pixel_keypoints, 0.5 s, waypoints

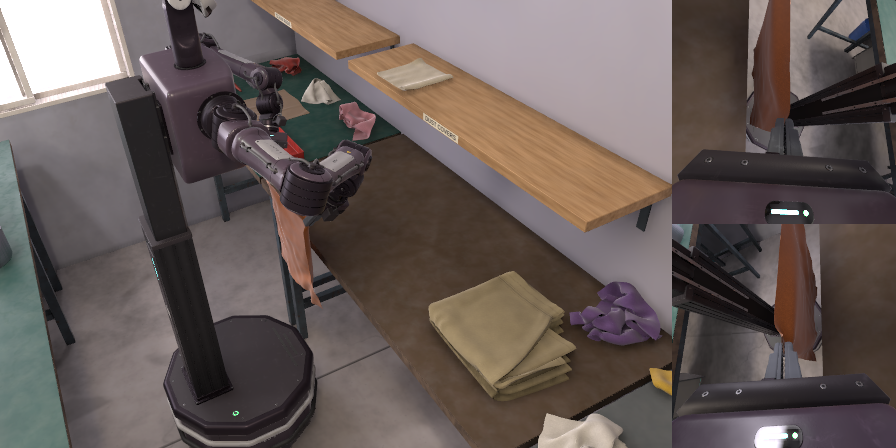R -73 -8 1748, -49 49 72, 80 -6 59, 2. L -212 -164 1974, -4 100 -1, -89 -4 -45, 1. Base. Camera 1176, -7 -80 -59

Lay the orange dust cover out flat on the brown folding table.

R493459502467494500477492503 L432361502429418503432419501 B500501499
